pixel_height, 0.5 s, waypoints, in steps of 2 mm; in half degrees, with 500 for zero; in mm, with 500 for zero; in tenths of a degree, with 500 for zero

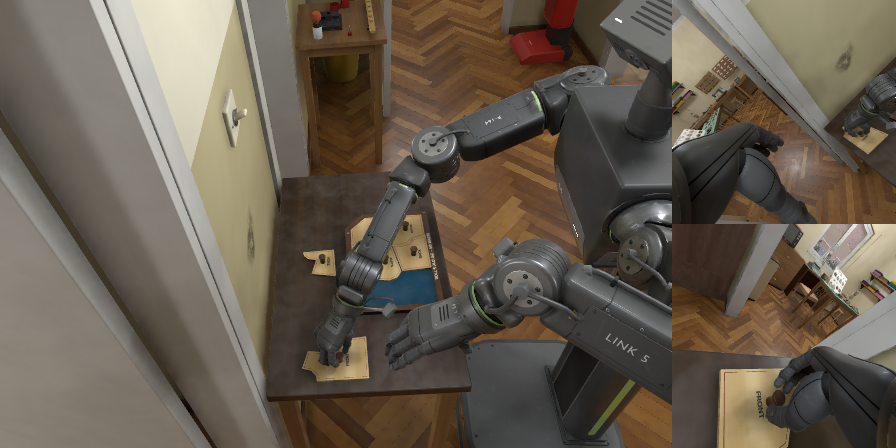R -57 978 536, 1 100 0, -67 1 -74, 22, tips 13 21 105, 20 55 106, 5 57 105, -8 34 55, -18 33 50. L 87 631 353, 0 100 0, 100 0 -5, 81, tips 13 10 103, 18 -89 104, 3 -90 105, -11 -90 102, -24 -88 86. Base. Camera 1806, -5 73 68, 100 6 0

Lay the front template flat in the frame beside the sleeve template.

R338357410500501501481t499509500i500487500m500490500r500500499l500500499 L429347588500500500500 B500500500
